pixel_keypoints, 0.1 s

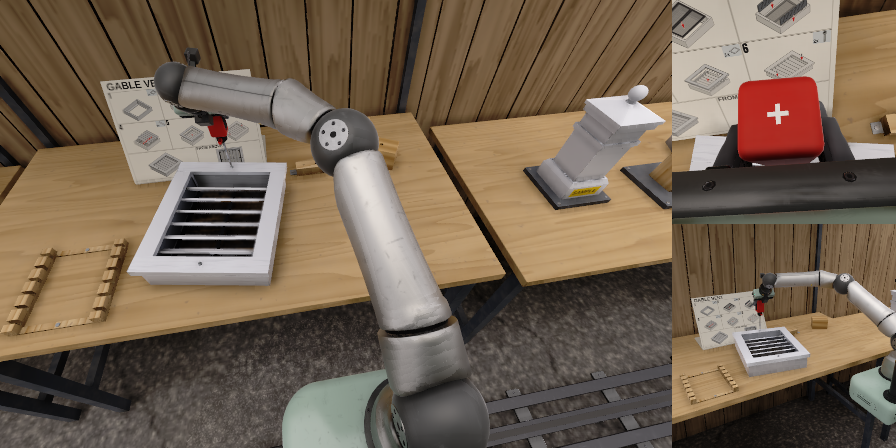R -313 -284 797, -7 -11 99, 99 -9 7, 42. Base. Camera 696, 0 -62 -78

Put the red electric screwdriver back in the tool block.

R361306482368328485388327485 B500500500
